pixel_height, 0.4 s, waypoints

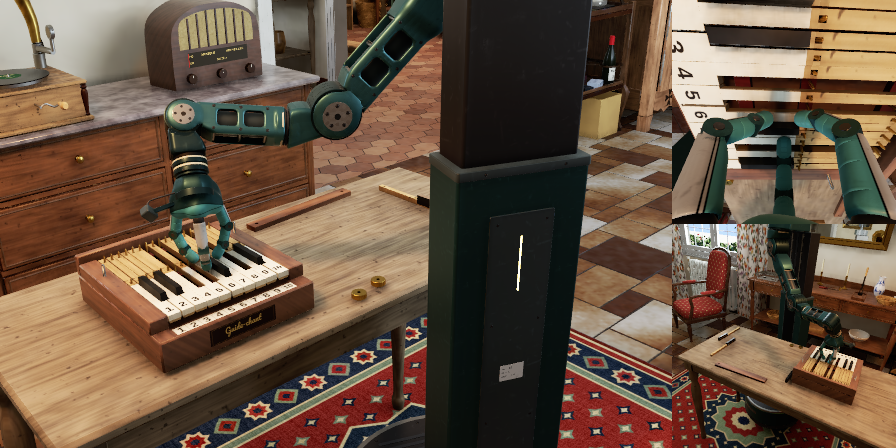R -252 579 1199, 4 100 6, -21 -5 98, 29, tips 0 -23 152, 20 11 152, -20 11 152. Base. Camera 680, -1 40 92, 100 3 0

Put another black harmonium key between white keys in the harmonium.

R204254102500500500502t500499500i501501500m499500500
